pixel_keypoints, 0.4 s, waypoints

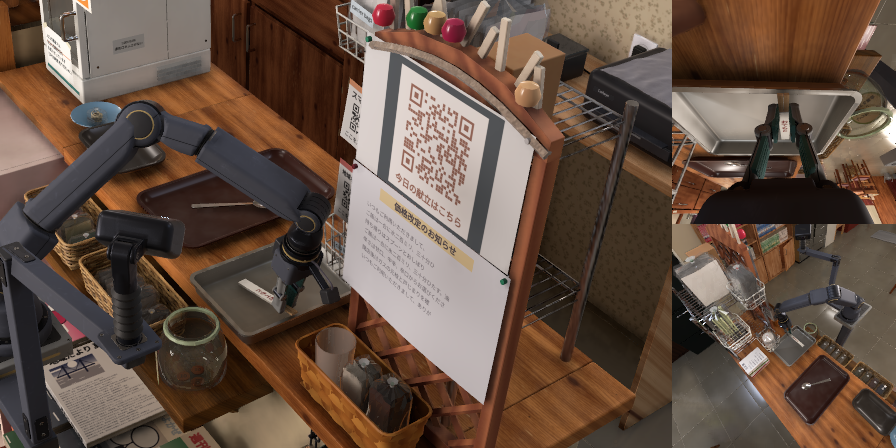R -89 134 1807, -22 66 71, -76 34 -56, 12. Camera 1224, 6 -81 -58

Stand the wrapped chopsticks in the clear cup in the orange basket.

R464465439473548433465558435
